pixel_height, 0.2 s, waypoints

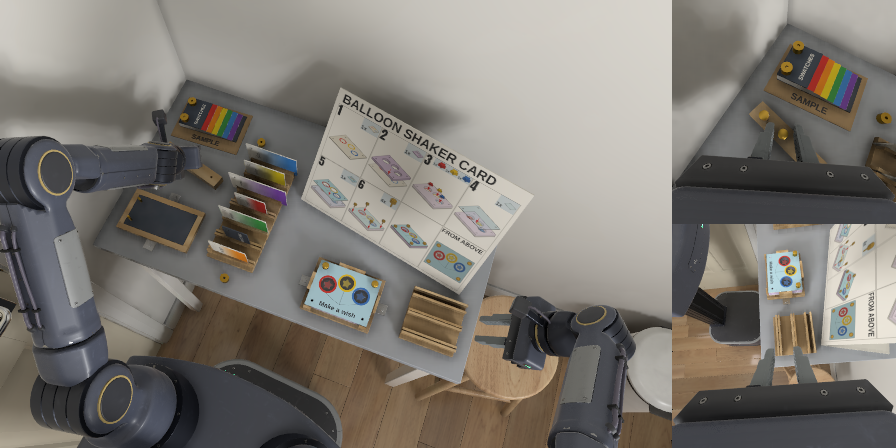R 308 922 144, -47 87 17, 34 1 94, 27. L -311 1068 565, -4 84 53, 100 0 8, 28. Base. Camera 1109, 4 94 35, 100 -4 0

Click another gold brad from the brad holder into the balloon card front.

R485329186 L182154041501500501472 B500500500
